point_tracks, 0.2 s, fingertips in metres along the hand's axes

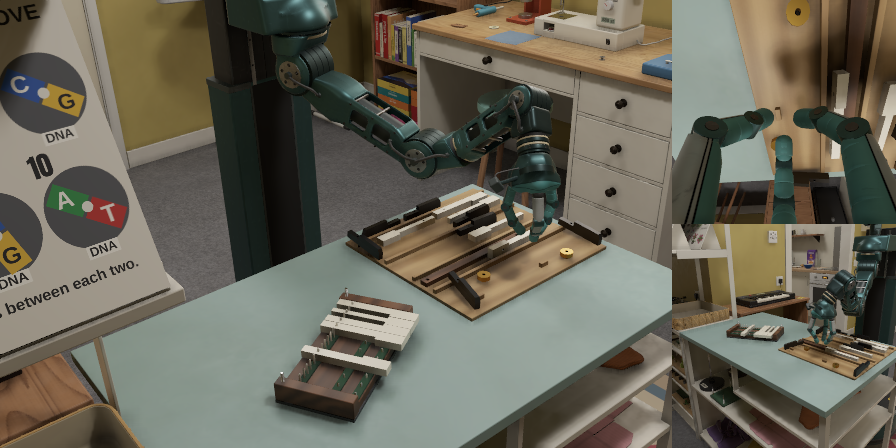R 379 11 1508, 7 89 45, 1 -45 89, 24, tips 0 -21 152, 17 10 152, -17 10 152. Base. Camera 836, -6 -88 -47
0: (532.9, 171.4, 1.455)
1: (532.9, 233.7, 1.489)
2: (528.1, 223.4, 1.528)
3 thumb: (0.000, -0.021, 0.152)
4 index: (0.017, 0.010, 0.152)
5 middle: (-0.017, 0.010, 0.152)
base: (0.000, 0.000, 0.000)

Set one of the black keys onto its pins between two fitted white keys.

0: (556.1, 161.3, 1.488)
1: (556.2, 222.3, 1.523)
2: (549.7, 212.4, 1.562)
5 middle: (-0.018, 0.010, 0.152)
